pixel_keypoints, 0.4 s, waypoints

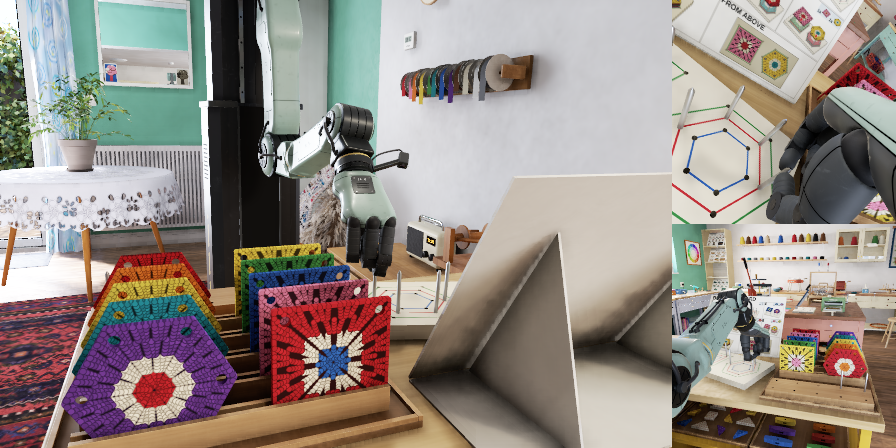R 58 80 764, -2 98 21, 16 21 -97, 0, tips 22 43 129, 25 67 131, 8 52 85, -13 49 76. Camera 304, 2 -98 -20

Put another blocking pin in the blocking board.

R538463500534570503537577497t500495500i499507500m500500503r500500502
